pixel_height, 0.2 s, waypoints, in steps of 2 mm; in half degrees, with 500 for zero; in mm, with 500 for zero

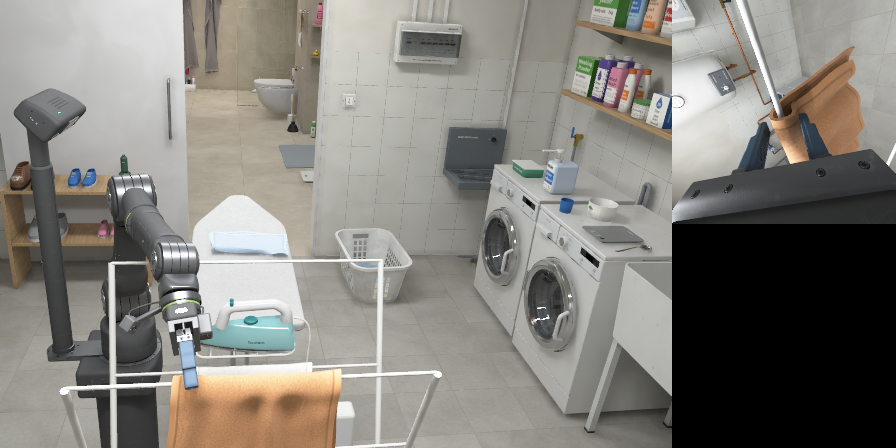R -186 640 803, 28 58 -77, -10 81 57, 43. Camera 1928, 3 39 92, 100 -7 0

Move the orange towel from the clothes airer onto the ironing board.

R191385644500500500497
